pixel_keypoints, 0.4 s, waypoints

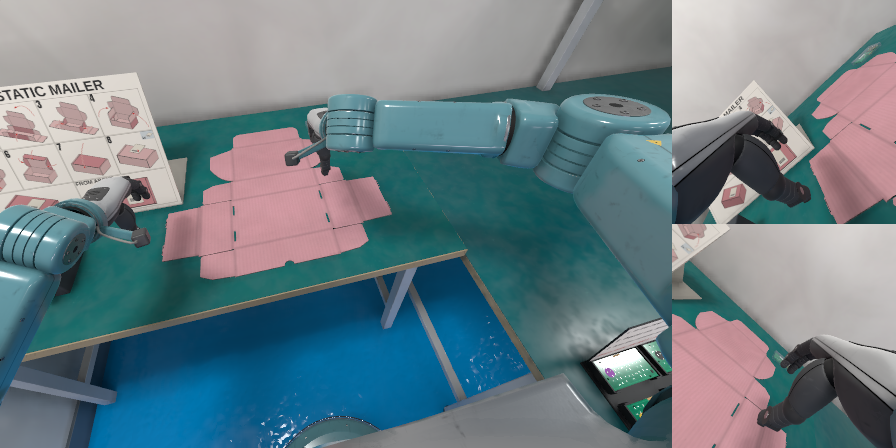R -33 -148 598, -7 39 92, -24 -90 36, 69, tips 15 5 125, 21 89 126, 4 90 126. L -374 -18 553, -9 32 94, 24 92 -30, 69, tips 15 -5 125, 21 -90 126, 4 -89 126. Base. Head -14 52. Camera 548, 0 -62 -78

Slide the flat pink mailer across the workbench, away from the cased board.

R504348666501416656495375630t500505500i500494500m500492500 L314422663344479648340432625t500495500i500505500m500508500 B500500500
